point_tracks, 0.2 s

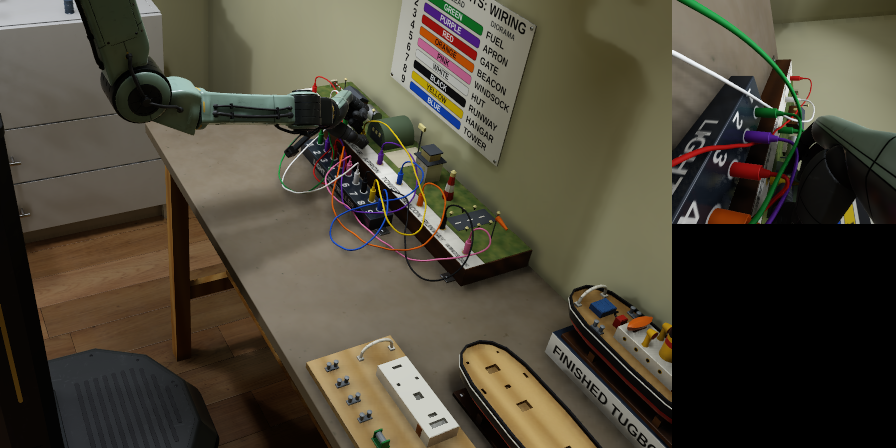R 66 -200 1685, 71 42 56, -14 -69 71, 5, tips 21 39 129, 24 74 130, 8 52 87, -13 50 77. Base. Camera 916, 10 -79 -60
0: (326.3, 108.3, 1.617)
1: (365.0, 138.6, 1.676)
2: (363.1, 131.9, 1.694)
3: (0.021, 0.039, 0.129)
4: (0.024, 0.074, 0.130)
5: (0.008, 0.052, 0.087)
6: (-0.013, 0.050, 0.077)
base: (0.000, 0.000, 0.000)

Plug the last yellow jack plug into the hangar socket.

0: (328.5, 103.8, 1.619)
1: (367.8, 135.9, 1.671)
2: (365.3, 128.5, 1.694)
3: (0.022, 0.036, 0.129)
4: (0.023, 0.079, 0.130)
5: (0.008, 0.052, 0.089)
6: (-0.013, 0.048, 0.080)
base: (0.000, 0.000, -0.001)
